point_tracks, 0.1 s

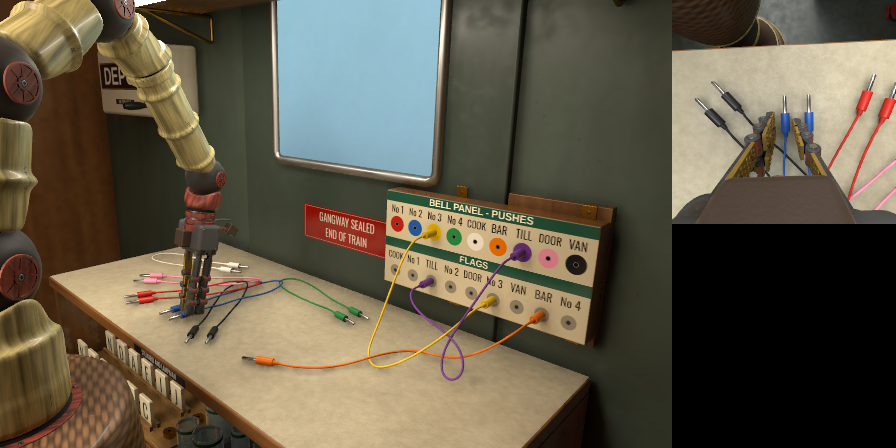R -318 172 1134, -15 98 10, -71 -18 68, 28. Base. Camera 486, 1 -97 -25
0: (195.6, 248.0, 1.122)
1: (194.7, 305.1, 1.118)
2: (183.2, 298.9, 1.150)
base: (0.000, 0.000, 0.000)

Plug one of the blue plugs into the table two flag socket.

0: (195.5, 252.3, 1.124)
1: (194.7, 309.2, 1.120)
2: (183.2, 302.8, 1.153)
